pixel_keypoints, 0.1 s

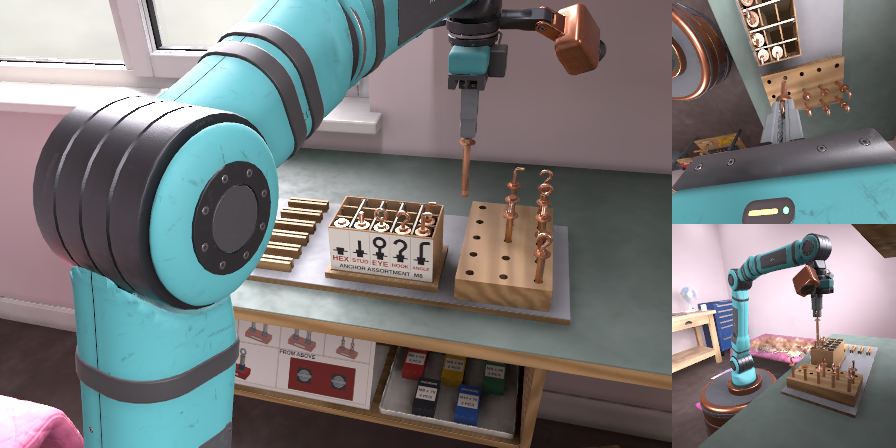R 188 -138 853, 7 85 52, 30 -52 80, 6. Base. Camera 613, -6 -85 -53

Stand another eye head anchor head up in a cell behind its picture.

R578223525577351526579343520 B500500500
